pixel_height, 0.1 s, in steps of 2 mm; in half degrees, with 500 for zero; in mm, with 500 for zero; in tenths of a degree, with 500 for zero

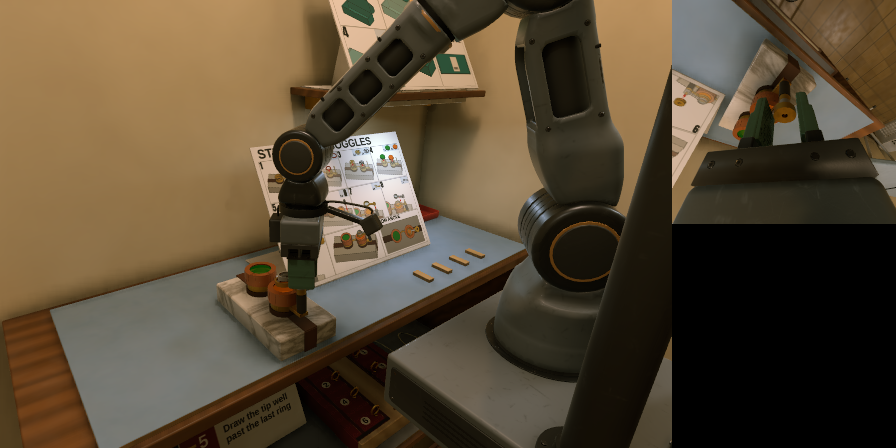R -40 307 575, 0 100 0, -5 0 -100, 30. Base. Camera 1291, 1 36 93, 100 -3 0

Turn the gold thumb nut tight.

R302273492501438500500 B500500500
